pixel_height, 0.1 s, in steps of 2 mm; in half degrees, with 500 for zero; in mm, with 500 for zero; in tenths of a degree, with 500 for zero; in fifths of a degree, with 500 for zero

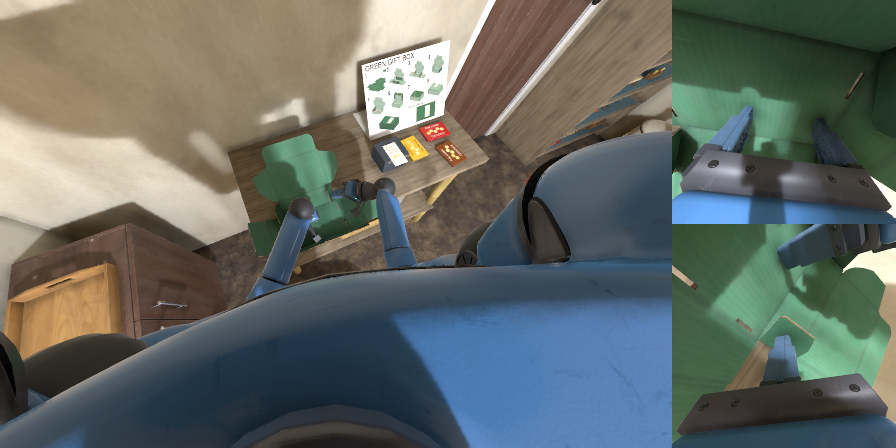R -2 779 460, -73 63 27, -66 -75 -3, 0. L -126 817 356, -10 96 24, -92 0 -38, 83. Base. Head -16 67. Camera 1635, 0 92 39, 100 0 0

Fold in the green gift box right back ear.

R344191429497493502501 L303222405499500500501 B500500500
